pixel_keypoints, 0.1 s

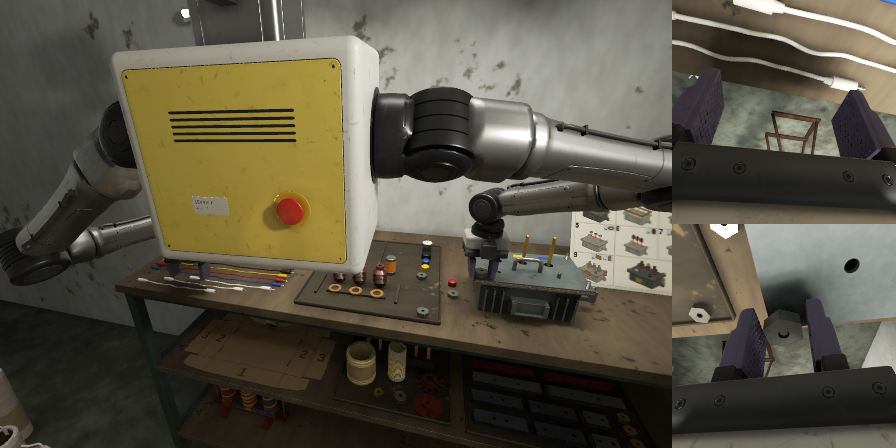R 364 117 844, 4 92 39, 98 4 -21, 37. L -443 147 1022, 4 92 38, 97 5 -22, 94. Base. Camera 573, -4 -92 -38

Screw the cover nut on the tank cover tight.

R649502500639568495647568505 L345517500 B500500500
